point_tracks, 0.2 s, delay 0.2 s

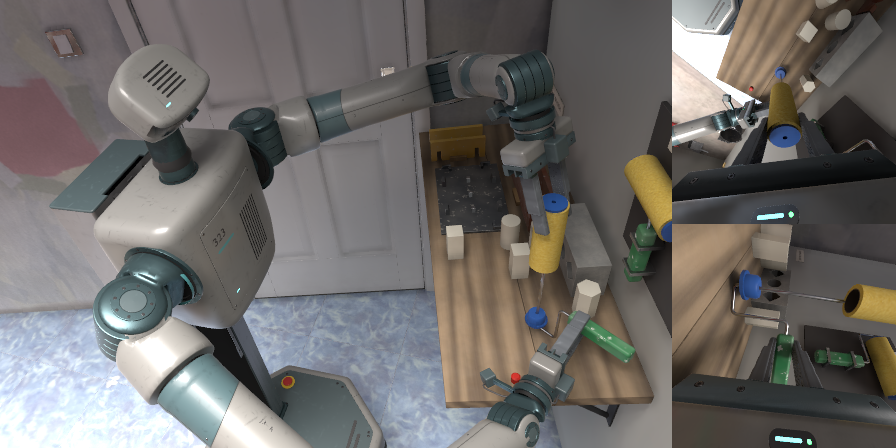R 470 194 1015, 66 -58 47, -16 -72 -67, 29. L 381 -11 926, 35 83 44, 76 -52 38, 53. Base. Camera 997, -16 -72 -67
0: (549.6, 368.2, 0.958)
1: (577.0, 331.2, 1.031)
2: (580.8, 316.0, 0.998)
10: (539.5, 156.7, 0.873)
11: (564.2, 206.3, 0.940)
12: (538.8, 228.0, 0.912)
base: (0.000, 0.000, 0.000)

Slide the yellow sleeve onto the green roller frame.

0: (549.7, 368.1, 0.958)
1: (577.3, 329.6, 1.028)
2: (580.4, 317.4, 1.001)
10: (539.1, 166.3, 0.885)
11: (562.9, 214.9, 0.951)
12: (539.0, 235.6, 0.925)
